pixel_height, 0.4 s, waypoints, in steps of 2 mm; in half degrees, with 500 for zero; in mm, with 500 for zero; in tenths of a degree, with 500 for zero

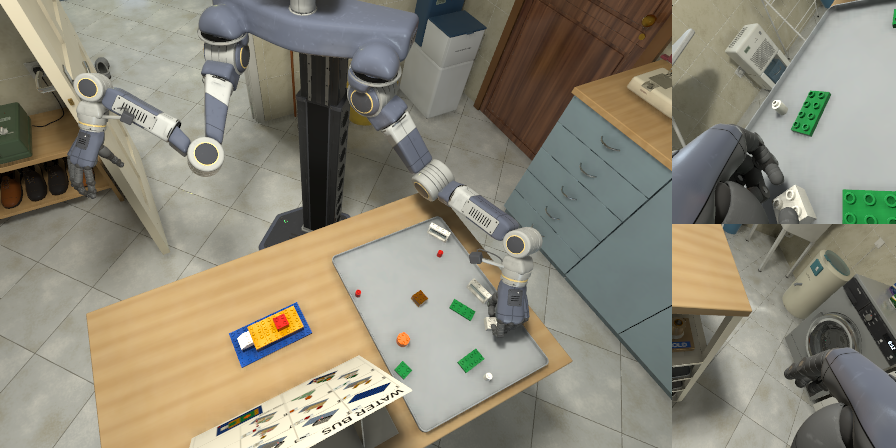R -593 803 699, 0 100 0, -36 0 -93, 96, tips 15 -12 123, 21 106 124, 4 106 125, -13 107 122, -28 104 102. L 441 950 369, 0 100 -1, 6 1 100, 12, tips 17 -28 106, 18 -66 108, 6 -44 75, -10 -40 66, -22 -40 59. Base. Camera 1845, 3 82 58, 100 -4 0

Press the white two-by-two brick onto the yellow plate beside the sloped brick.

R105177521500500500500 L493323438499501499499t500499499i500500500m500500500r500499499l500500500 B500500500
